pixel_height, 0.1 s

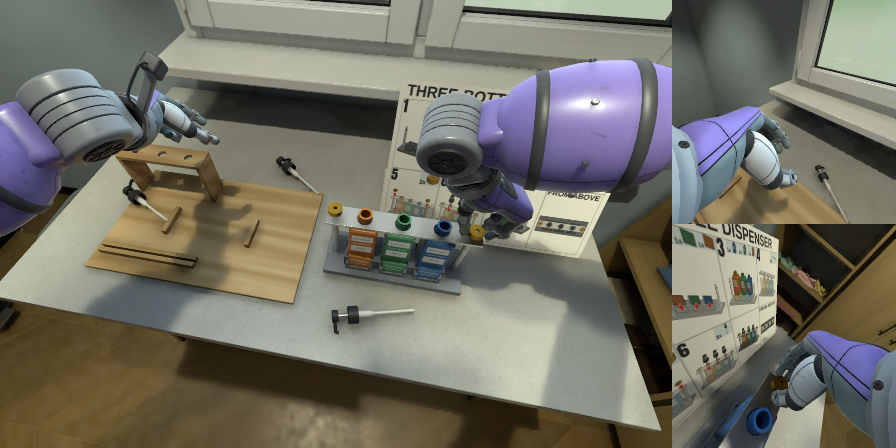R 232 415 288, 0 100 0, 100 0 -3, 22, tips 16 27 125, 24 64 126, 6 64 126, -10 43 56. L -220 330 426, 46 78 42, 67 0 -74, 34, tips 15 -22 125, 24 -71 125, 7 -71 125, -10 -40 66. Base. Head 3 54. Camera 572, 0 81 58, 100 0 0

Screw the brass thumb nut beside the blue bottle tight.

R480225166499462501506t500496500i500504500m500504500r500500500 L202130243500500500501t500500500i500500500r500500500 B500500500 E500499
